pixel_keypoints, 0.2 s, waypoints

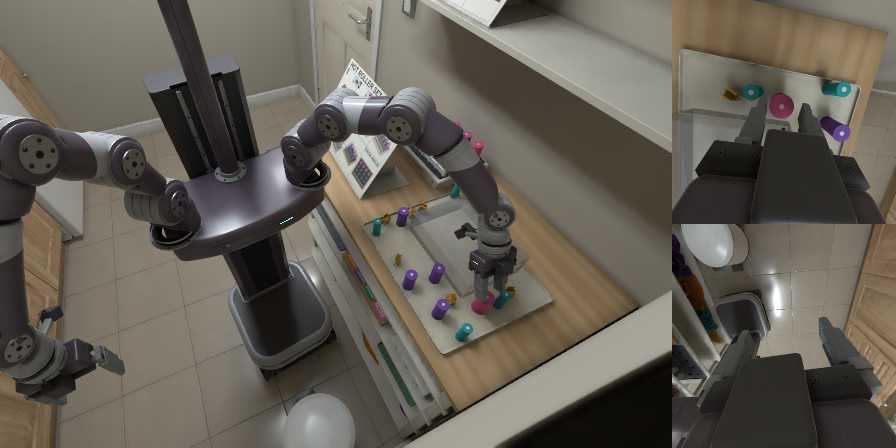R -478 306 649, 0 61 79, -86 41 -31, 94. L 376 163 814, 17 85 49, -91 33 -25, 46. Base. Camera 840, 0 -62 -79

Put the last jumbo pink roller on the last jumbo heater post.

R213706500286709500223758500 L654539504641607503663591503 B500500500
